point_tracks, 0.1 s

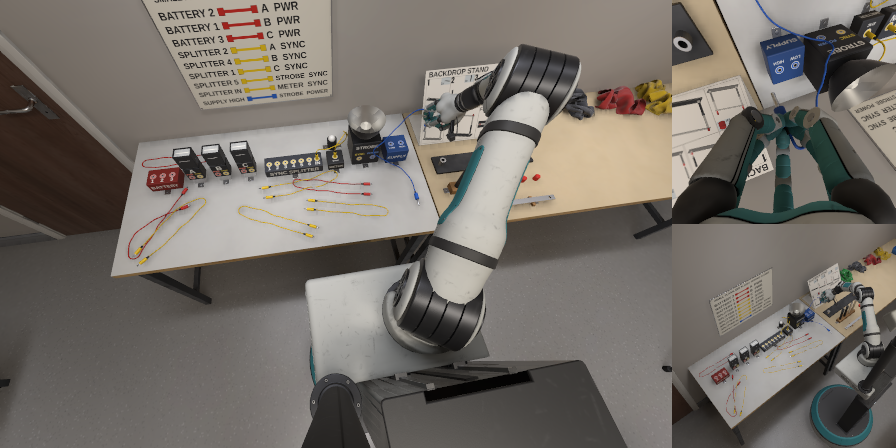R 338 -376 998, -34 -2 94, -47 -86 -19, 6, tips 0 -9 144, 10 -4 145, 8 9 145, -8 9 144, -10 -3 145. Base. Camera 1741, 0 -44 -90
0: (453.5, 105.9, 0.885)
1: (430.4, 121.9, 1.001)
2: (427.4, 115.1, 0.996)
3: (0.000, -0.009, 0.144)
4: (0.010, -0.004, 0.145)
5: (0.008, 0.009, 0.145)
6: (-0.008, 0.009, 0.144)
7: (-0.010, -0.003, 0.145)
base: (0.000, 0.000, 0.000)

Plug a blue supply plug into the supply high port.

0: (438.9, 107.0, 0.930)
1: (418.6, 123.0, 1.046)
2: (414.2, 113.5, 1.038)
3: (0.000, 0.011, 0.129)
4: (-0.020, 0.006, 0.118)
5: (-0.013, -0.016, 0.118)
6: (0.012, -0.016, 0.118)
7: (0.020, 0.007, 0.118)
